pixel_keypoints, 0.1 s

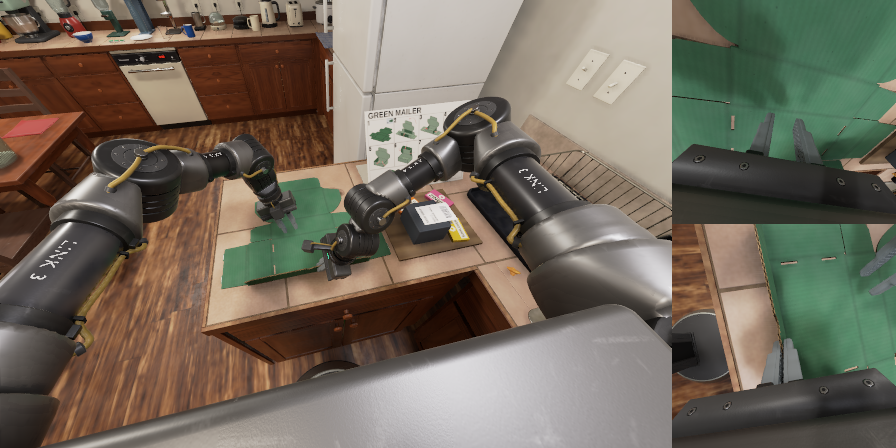R -42 123 646, -42 42 80, -21 -91 37, 3. L -155 10 749, 27 69 67, 94 -35 -2, 27. Head -12 52. Camera 643, 0 -61 -79

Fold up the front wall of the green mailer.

R502542505485566505484559501 L425461538449496533444500535
